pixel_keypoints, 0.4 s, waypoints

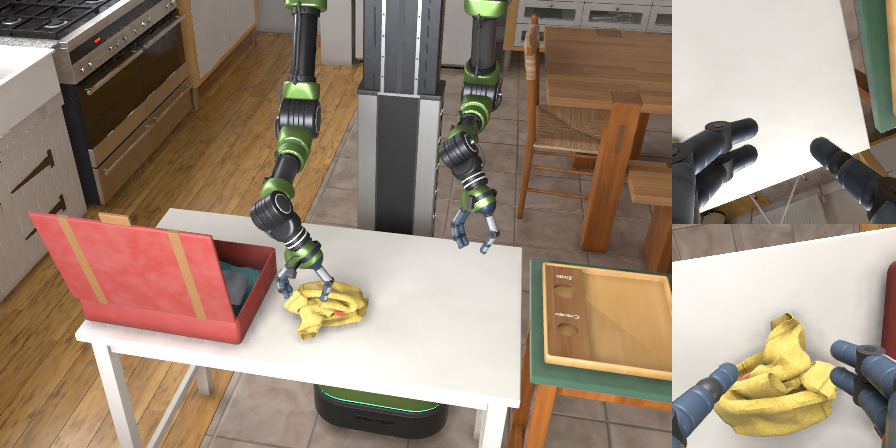R -72 166 1716, 1 83 56, -97 -13 22, 72, tips 0 -45 145, 12 44 146, -12 44 147. L 339 50 1770, -4 94 34, 73 26 -63, 40, tips 0 29 145, 12 -28 146, -12 -28 146. Base. Camera 1232, -1 -83 -56

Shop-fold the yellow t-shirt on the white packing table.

R468574520489636519451626520t500500500i500500500m500500499 L639487517643559518625550515t500500500i500499500m500500500 B500500500
